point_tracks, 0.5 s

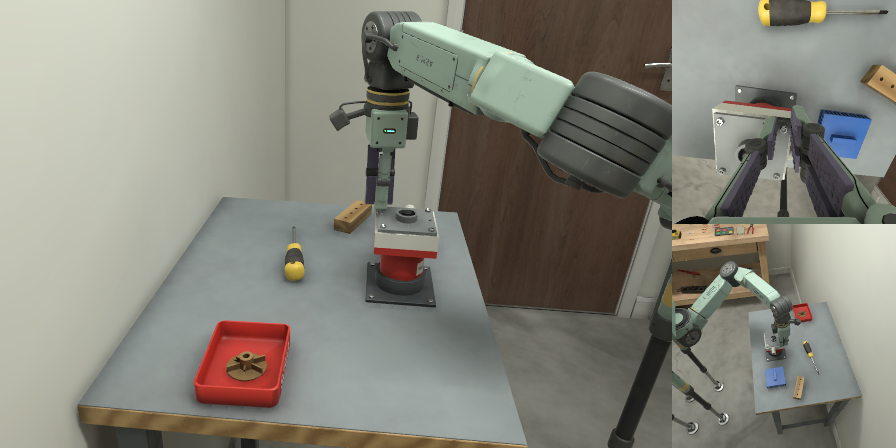R 71 -44 873, -3 90 43, -5 -43 90, 15. Base. Camera 473, 4 -90 -43
0: (384.7, 122.6, 0.821)
1: (380.6, 199.9, 0.857)
2: (378.0, 191.6, 0.888)
base: (0.000, 0.000, 0.000)

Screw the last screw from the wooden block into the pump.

0: (387.5, 123.9, 0.816)
1: (392.4, 199.2, 0.862)
2: (371.7, 195.5, 0.873)
